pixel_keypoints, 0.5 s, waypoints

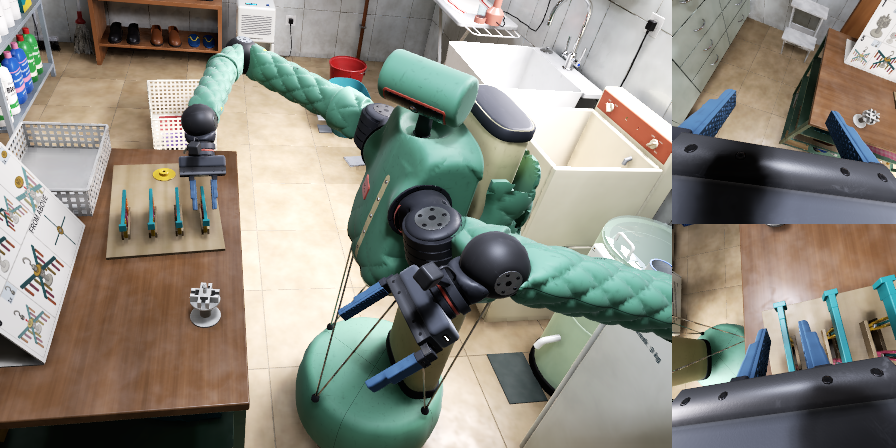R -328 -47 1336, 6 100 2, -96 6 -28, 35. L 35 166 732, -83 54 15, -29 -64 71, 110. Base. Camera 1770, 13 -77 -62

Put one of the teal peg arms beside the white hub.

R366406506380476506357477506 L599611500 B500500500
